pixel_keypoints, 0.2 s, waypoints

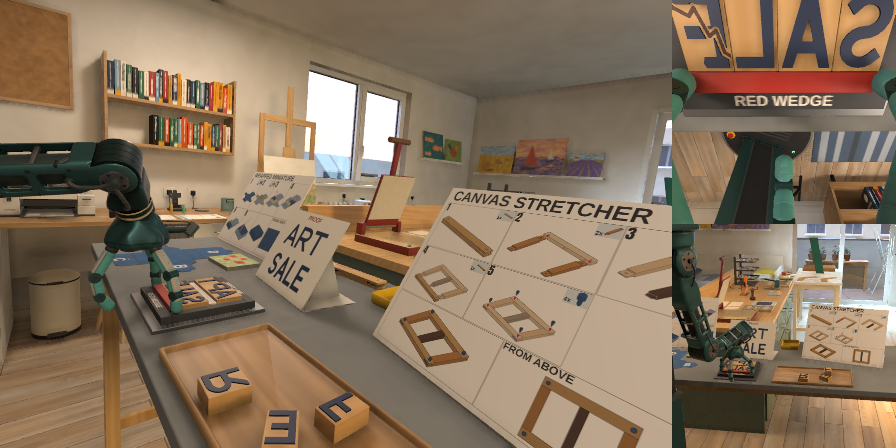R -352 132 627, -6 99 14, 15 15 -98, 127, tips 0 -85 149, 73 42 150, -40 23 153. Base. Camera 271, 7 -99 -14

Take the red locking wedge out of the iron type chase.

R303509498316590486286629509t500522505i477487505m500500500
